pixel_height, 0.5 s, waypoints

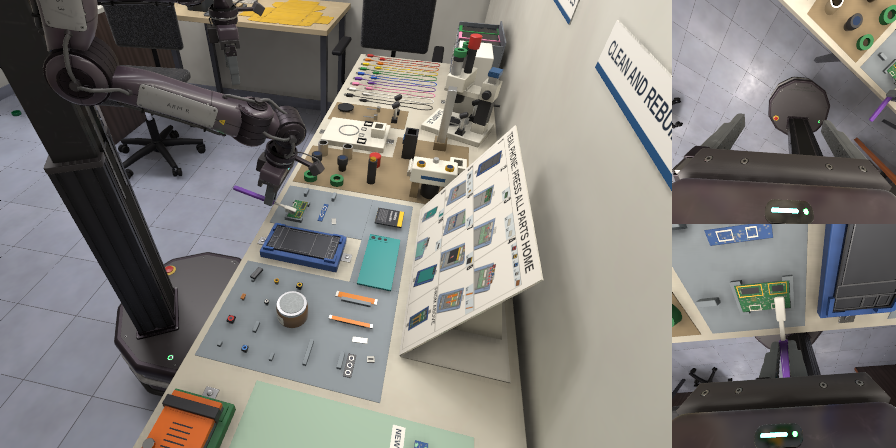R -146 605 750, -26 96 7, -25 1 -97, 12. L -266 415 1050, 0 100 0, 31 0 -95, 110. Base. Camera 652, 1 68 74, 100 -2 0

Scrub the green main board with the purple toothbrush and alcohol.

R273193045500500500489 L233070236 B500500500
